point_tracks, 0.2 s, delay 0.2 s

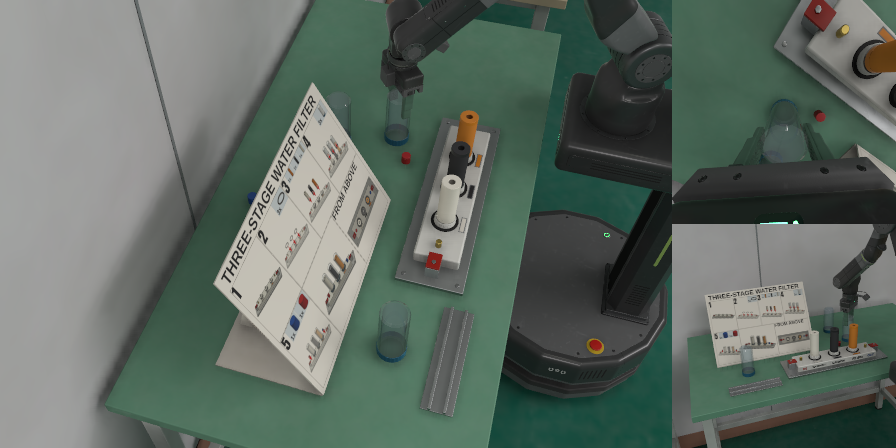R 143 -270 1646, 1 61 79, 39 73 -56, 55. Base. Camera 1248, -1 -61 -79
0: (401.9, 61.1, 1.551)
1: (391.3, 92.6, 1.667)
2: (406.0, 113.7, 1.625)
base: (0.000, 0.000, 0.000)

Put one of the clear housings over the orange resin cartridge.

0: (405.1, 42.5, 1.510)
1: (391.6, 79.0, 1.620)
2: (411.6, 94.3, 1.589)
